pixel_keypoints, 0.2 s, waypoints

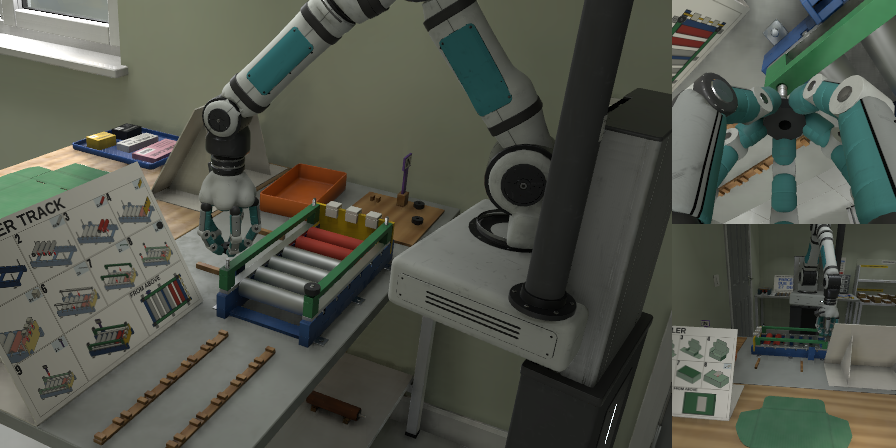R -201 39 1327, -6 90 42, 85 27 -44, 21, tips 0 -17 145, 18 -5 145, 12 15 146, -11 16 146, -18 -6 145. Base. Camera 756, 7 -90 -42

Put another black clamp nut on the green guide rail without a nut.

R391444501383529500399538502t500526482i463509469m473470467r523468467l535517468 B500500500
